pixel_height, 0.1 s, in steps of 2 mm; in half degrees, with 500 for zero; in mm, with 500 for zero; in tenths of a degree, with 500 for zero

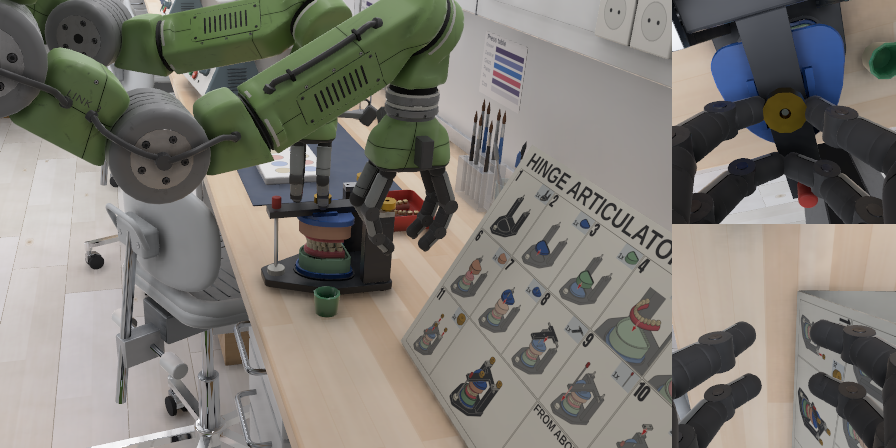R 92 382 830, 0 100 0, 95 0 30, 32, tips 19 -24 146, 18 24 147, -18 23 146, -18 -23 147. L -22 413 1025, -1 100 0, -2 0 -100, 18, tips 20 17 146, 18 -17 147, -18 -5 142, -18 6 142. Base. Camera 1396, 2 41 91, 100 -4 0

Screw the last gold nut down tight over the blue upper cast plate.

R400234507500500500501t499500500i500501500m500500500r500500499 L309194491500500500493t500501500i500501500m500501500r500499500 B500500500
